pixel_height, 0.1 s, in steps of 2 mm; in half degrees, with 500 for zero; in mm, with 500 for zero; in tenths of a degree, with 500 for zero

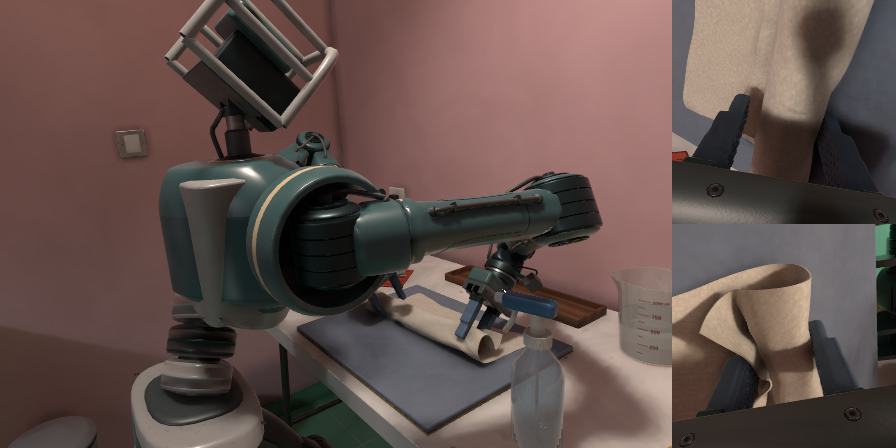R 215 423 765, -57 73 -37, -63 -68 -38, 39. L 90 425 952, 37 90 23, -77 43 -48, 53. Base. Camera 1209, -2 23 97, 100 9 0

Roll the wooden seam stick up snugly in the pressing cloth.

R469334394502499498512 L392302391499500502479 B500500500
